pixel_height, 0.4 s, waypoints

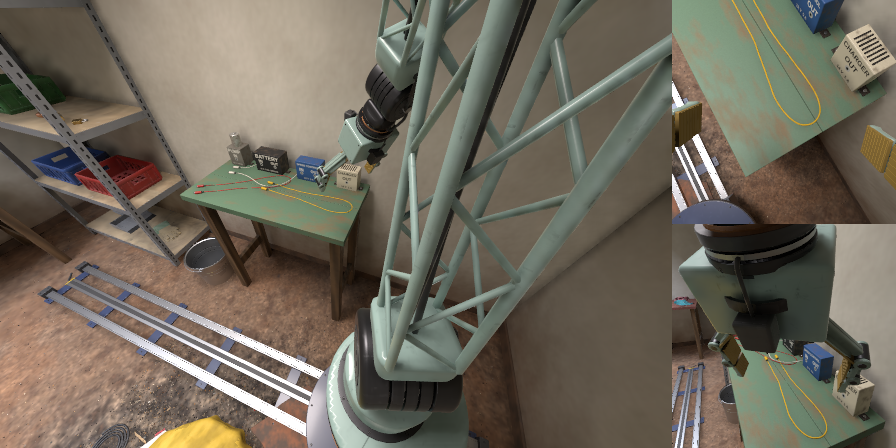R 30 418 639, -24 88 42, 84 -2 54, 176. Base. Camera 628, 0 70 71, 100 0 0

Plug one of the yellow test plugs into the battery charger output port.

R343177209500497499460 B500500500
